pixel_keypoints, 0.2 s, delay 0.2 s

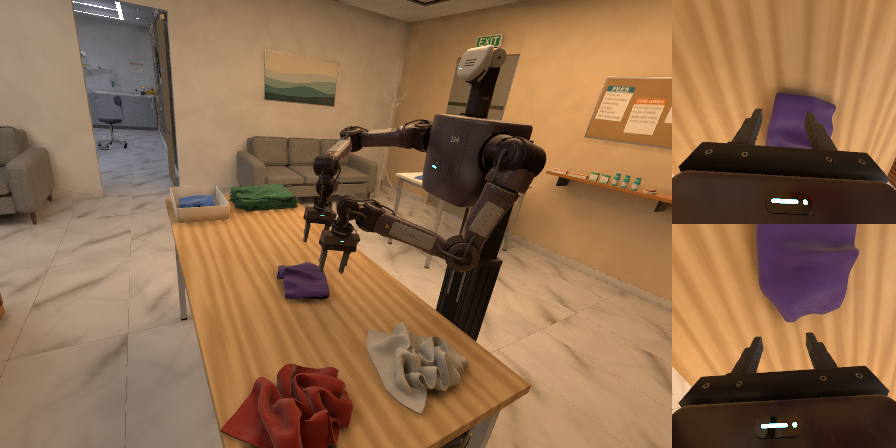R -82 59 1219, -24 92 31, -92 -11 -38, 60. L -15 142 1031, -24 92 31, -92 -12 -37, 60. Base. Camera 1423, 11 -93 -36

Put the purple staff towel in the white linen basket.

R485482497485526497469524498 L503517504484566507504569502 B500500500
